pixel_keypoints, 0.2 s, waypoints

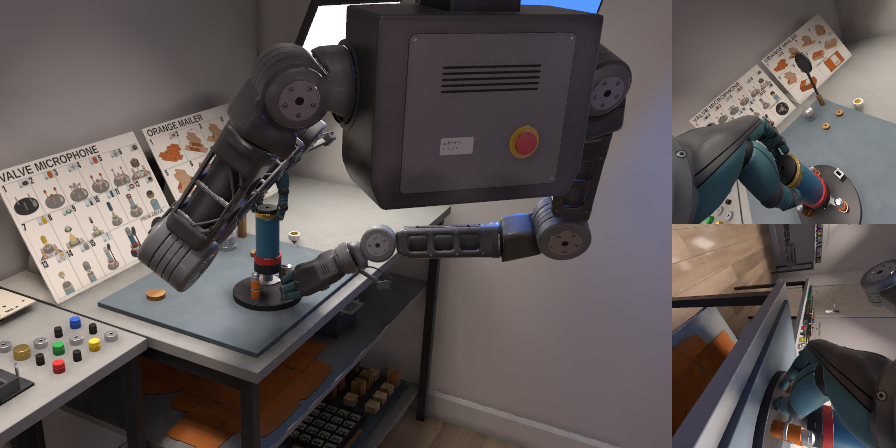R -95 148 1532, -60 37 71, -68 24 -69, 4, tips 14 34 124, 15 62 125, 6 44 74, -10 40 66. L -140 -31 1513, -3 93 37, 75 27 -60, 52, tips 15 -13 124, 24 -80 125, 7 -80 125, -10 -40 66. Base. Camera 738, 3 -93 -37

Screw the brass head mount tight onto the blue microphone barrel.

R488584502461610503451617500t506497500i502499500m500500499r500500500 L433394500446485498419471500t500501500i500500500m500499500r500500499 B500500500
